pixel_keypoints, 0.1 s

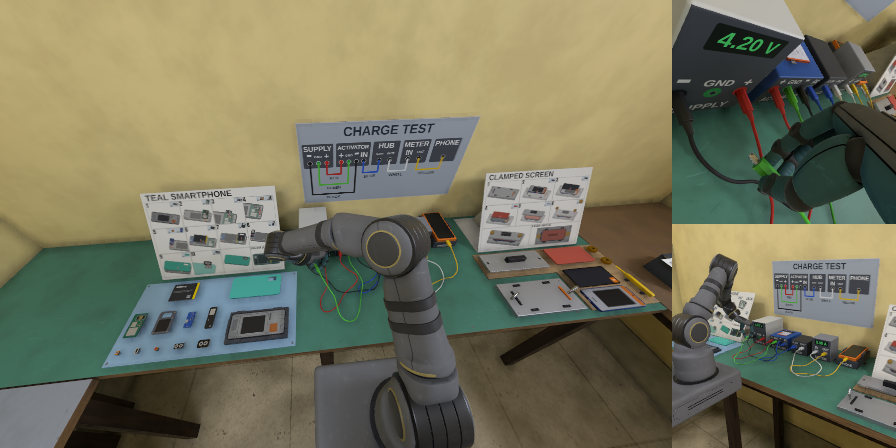R -62 142 739, 0 72 69, 83 -39 40, 6, tips 14 29 104, 20 48 105, 5 47 105. Base. Head -6 44. Camera 690, 0 -72 -70

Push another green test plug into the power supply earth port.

R478526505479563508483560503t503526488i497487495m500488493 B500500500
